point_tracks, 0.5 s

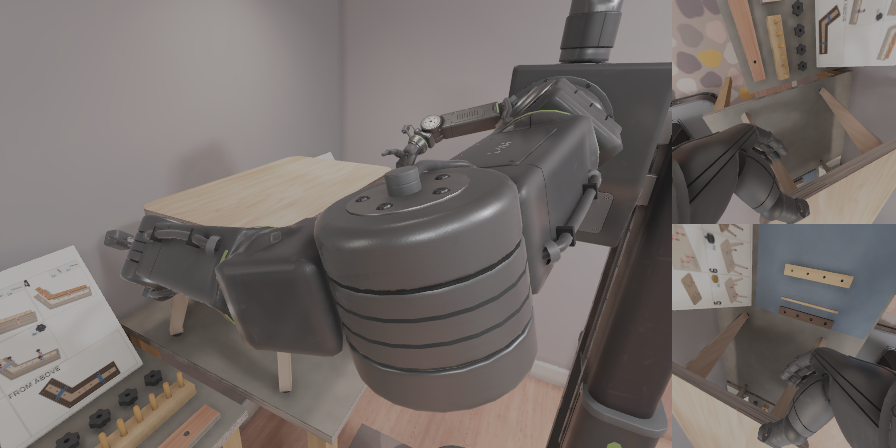R 148 -181 1108, -86 20 -46, -1 91 42, 57, tips 13 5 104, 17 74 105, 3 74 105, -11 74 103, -23 75 92. L -190 50 572, 1 -40 92, 2 -92 -40, 56, tips 12 -5 104, 18 -74 105, 3 -74 105, -11 -74 102, -23 -76 91. Base. Camera 605, -1 -92 -39
0: (412.6, 159.7, 1.164)
1: (383.8, 152.1, 1.092)
2: (382.1, 176.3, 1.124)
3: (0.013, 0.005, 0.104)
4: (0.017, 0.074, 0.105)
5: (0.003, 0.074, 0.105)
6: (-0.011, 0.074, 0.103)
7: (-0.023, 0.075, 0.092)
10: (186.9, 299.2, 0.462)
11: (213.1, 232.8, 0.557)
12: (218.4, 274.8, 0.588)
13: (0.012, -0.005, 0.104)
14: (0.018, -0.074, 0.105)
15: (0.003, -0.074, 0.105)
16: (-0.011, -0.074, 0.102)
17: (-0.023, -0.076, 0.091)
base: (0.000, 0.000, 0.000)

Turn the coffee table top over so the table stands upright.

done
